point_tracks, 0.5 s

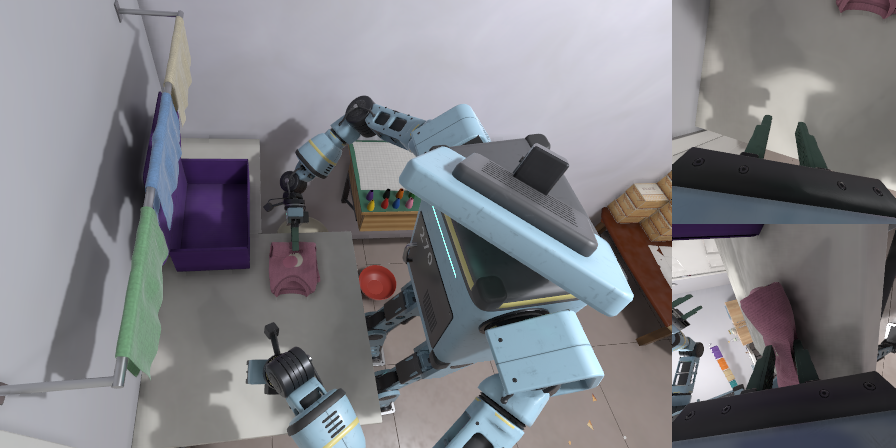R -131 74 1277, 3 100 -8, -17 8 98, 26. L -170 344 932, -41 31 86, 91 12 39, 34. Base. Camera 1139, 13 -55 -82
0: (293.3, 208.9, 1.286)
1: (294.6, 246.0, 1.254)
2: (293.7, 246.4, 1.300)
10: (276.5, 370.4, 0.829)
11: (273.4, 370.1, 0.943)
12: (250.6, 370.6, 0.922)
base: (0.000, 0.000, 0.000)

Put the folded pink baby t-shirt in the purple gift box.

0: (293.2, 208.0, 1.289)
1: (294.6, 245.0, 1.257)
2: (293.6, 245.4, 1.302)
